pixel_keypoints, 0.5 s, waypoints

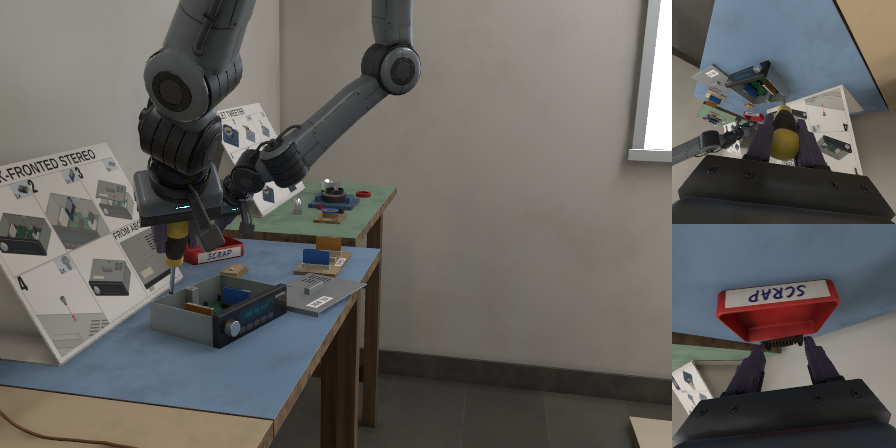R -279 4 1562, -53 52 66, -70 16 -69, 55. L -207 17 922, -21 53 82, -93 15 -34, 30. Base. Camera 1262, 1 -97 -23

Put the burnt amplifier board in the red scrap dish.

R396467502384507500360515504 L343437500332520506348516495 B500500500
